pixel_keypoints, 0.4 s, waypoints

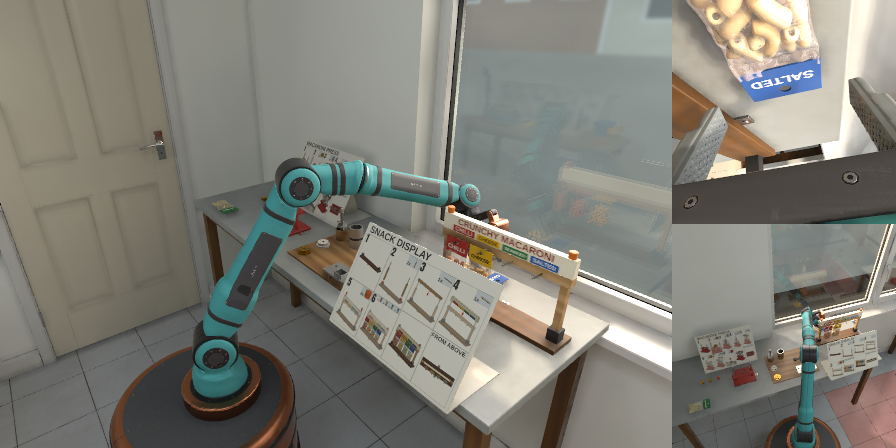R 489 125 1421, 34 94 -8, 82 -25 51, 98. Base. Camera 779, -2 -91 -42

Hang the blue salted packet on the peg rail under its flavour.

R637511501639572501662556502 B500500500
